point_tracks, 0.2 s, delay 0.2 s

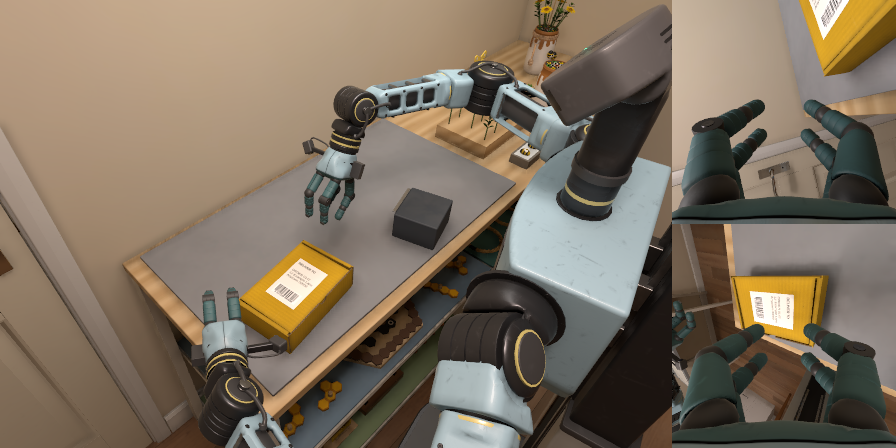R -23 -24 968, -27 90 33, 52 -15 84, 40, tips 18 -28 131, 19 28 131, -19 28 131, -19 -28 131. L -193 144 801, -26 -43 86, -3 90 44, 40, tips 19 28 131, 19 -28 131, -19 -28 131, -19 28 131. Base. Camera 846, 0 -73 -69
0: (340.1, 155.4, 0.929)
1: (315.8, 213.1, 0.943)
2: (331.5, 209.3, 0.993)
3: (0.018, -0.028, 0.131)
4: (0.019, 0.028, 0.131)
5: (-0.019, 0.028, 0.131)
6: (-0.019, -0.028, 0.131)
10: (225.3, 355.8, 0.697)
11: (222.3, 322.5, 0.814)
12: (219.5, 293.5, 0.788)
13: (0.019, 0.028, 0.131)
14: (0.019, -0.028, 0.131)
15: (-0.019, -0.028, 0.131)
16: (-0.019, 0.028, 0.131)
base: (0.000, 0.000, 0.000)

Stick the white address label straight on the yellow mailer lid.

done
